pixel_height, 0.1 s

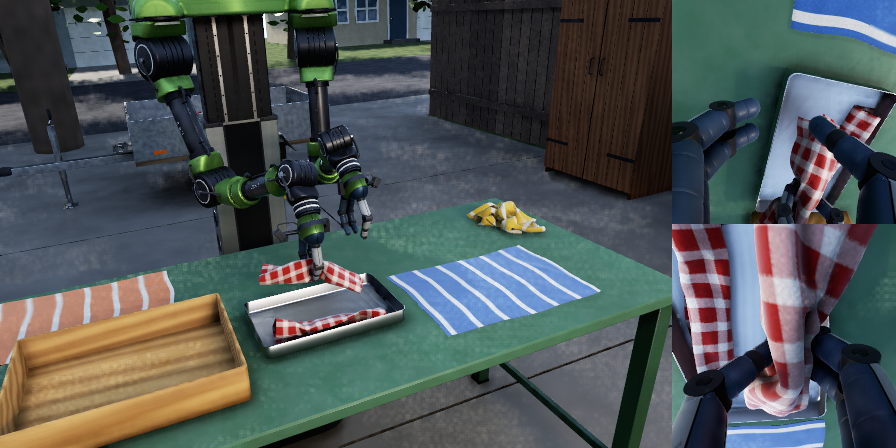R -82 572 1069, 0 100 0, -38 0 93, 2, tips 0 -10 146, 12 9 147, -12 9 148. L 30 521 1194, 5 99 -13, 50 -14 -85, 40, tips 0 29 146, 12 -28 147, -12 -28 146. Base. Camera 673, -2 39 92, 100 5 0

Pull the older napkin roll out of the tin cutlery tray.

R312268111500500500498t500513494i500490496m500487494 L356229152500500500499t500500500i500500500m500500500 B500500500
